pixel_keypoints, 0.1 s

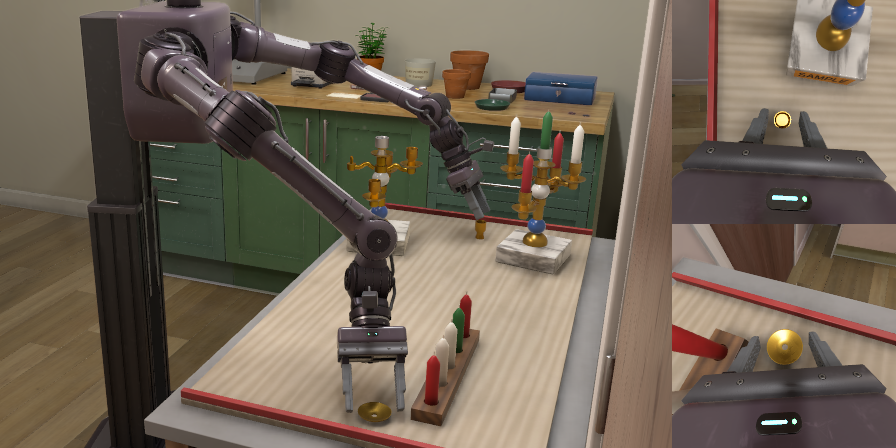R 61 284 1245, 3 91 -42, -100 1 -5, 70. L 366 -33 1975, 44 89 9, -45 30 -84, 44. Base. Camera 729, 1 -94 -34

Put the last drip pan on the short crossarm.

R534661502566769502509771502 L623415500 B500500500
